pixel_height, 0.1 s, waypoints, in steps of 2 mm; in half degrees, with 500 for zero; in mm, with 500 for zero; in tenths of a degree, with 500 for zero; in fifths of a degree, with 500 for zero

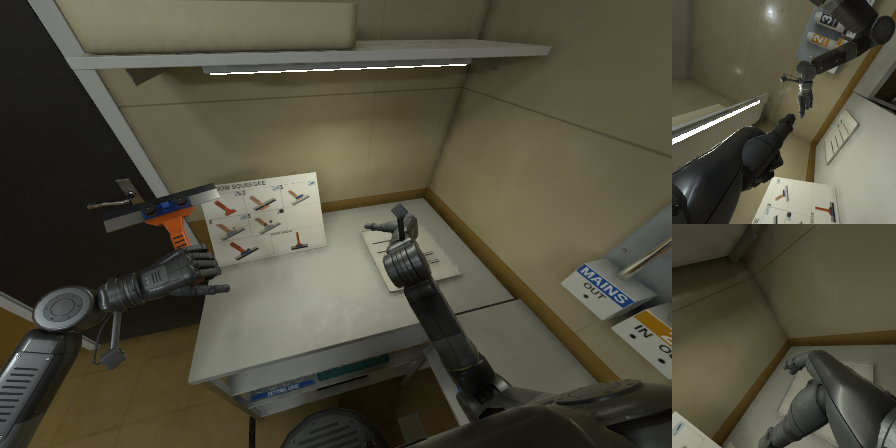R 139 417 477, -44 42 79, 87 0 49, 96, tips 15 -9 124, 24 103 125, 6 103 126, -10 40 66, -21 39 60. L -264 427 305, 42 66 62, -78 62 -13, 0, tips 69 -93 79, 22 -43 72, 5 -38 68, -11 -38 68, -29 -46 77. Base. Head -14 42. Camera 1495, 0 67 74, 100 0 0

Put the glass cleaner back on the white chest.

R384219539499500501500t500500500i500500500m500500500r500499499l499500500 L220271534500500501500t496497500i501500496m501498495r500499496l500500498 B500500500 E497497
